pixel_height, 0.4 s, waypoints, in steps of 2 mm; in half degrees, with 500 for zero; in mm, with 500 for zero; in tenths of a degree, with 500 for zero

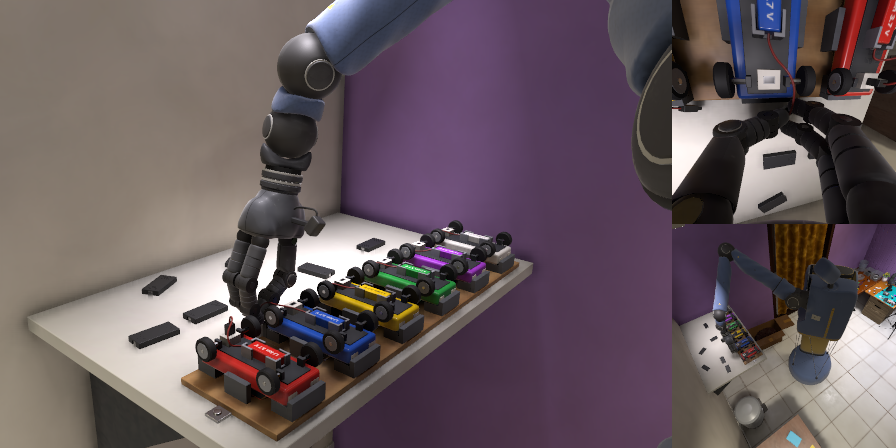R -103 385 774, -16 97 -19, -61 -25 -75, 0, tips 0 -5 175, 15 14 179, -15 5 176. Base. Camera 1231, 1 31 95, 100 -3 0

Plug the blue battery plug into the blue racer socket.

R259296431508466502500t500515492i500481492m500491496 B500500500
